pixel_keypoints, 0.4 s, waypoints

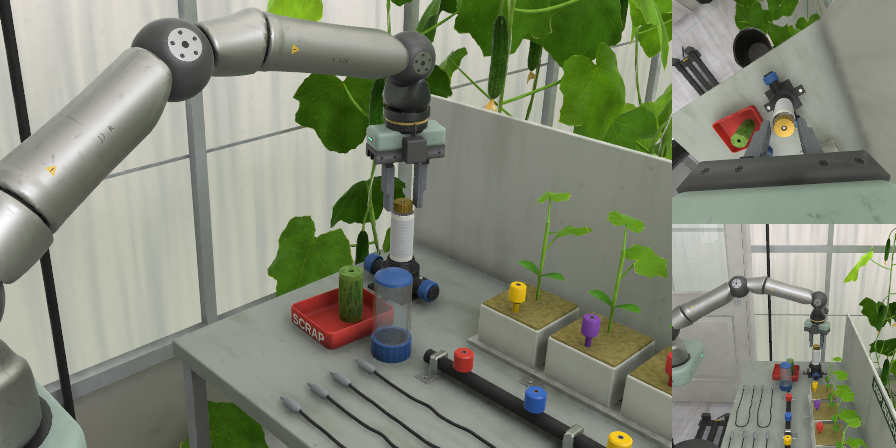R 105 -36 1278, 0 91 41, 96 -12 27, 38. Base. Camera 653, 0 -91 -41

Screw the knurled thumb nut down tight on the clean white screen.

R569354500559474487571454513 B500500500
